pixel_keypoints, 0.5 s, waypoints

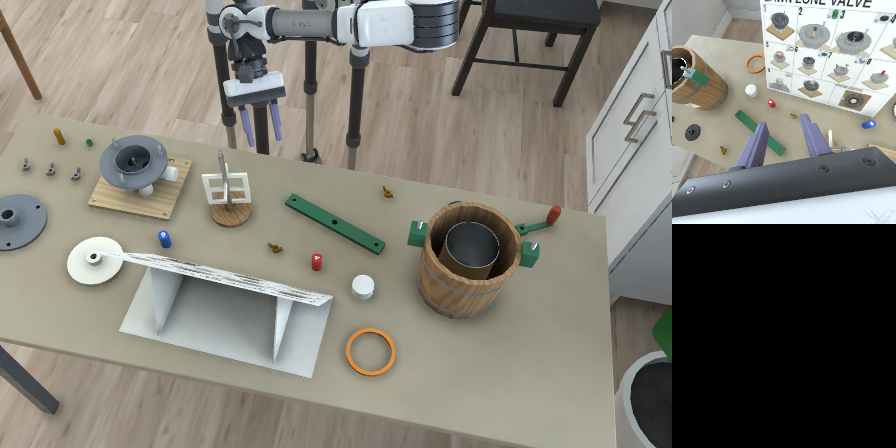R -143 -173 1275, 17 93 32, -95 24 -19, 45. Base. Camera 1278, 4 -54 -84

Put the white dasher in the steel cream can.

R379267544400354536368357542 B500500500
